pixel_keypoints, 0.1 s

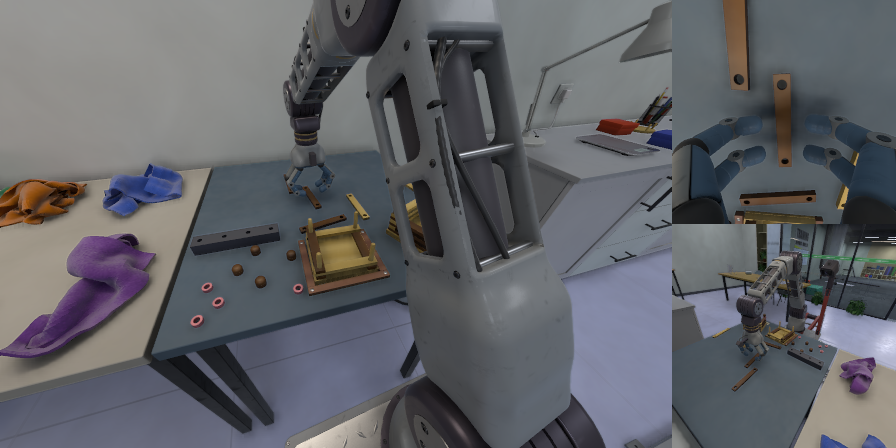R -77 -99 683, 1 78 63, 91 -26 31, 41, tips 18 -29 131, 18 29 130, -18 28 131, -18 -28 131. Base. Head -20 39. Camera 375, 0 -78 -63

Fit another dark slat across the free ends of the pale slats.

R471395504466454506482449501t500503500i500499500m500498500r500501500
